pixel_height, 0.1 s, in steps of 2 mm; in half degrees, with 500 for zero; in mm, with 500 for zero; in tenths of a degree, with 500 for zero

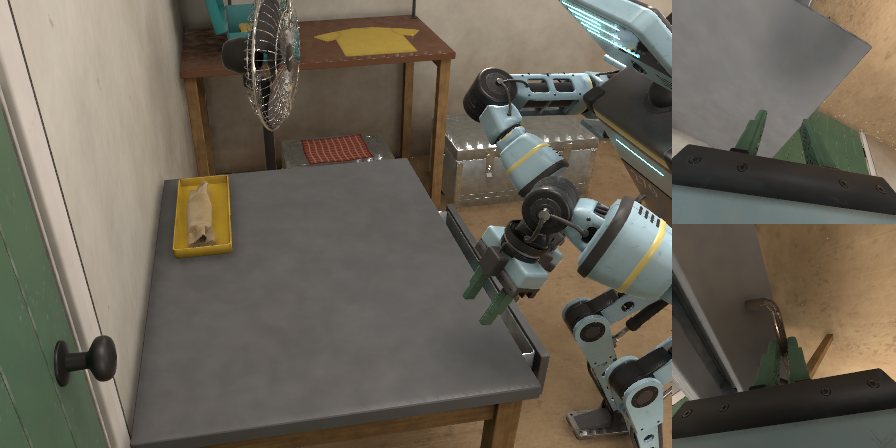R 362 874 1148, -55 83 -9, 82 56 14, 12. L 218 662 810, -39 92 6, 33 20 -92, 45. Base. Camera 1554, -1 53 85, 100 2 0

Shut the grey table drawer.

R498282339500501501488 L478304446 B500500500
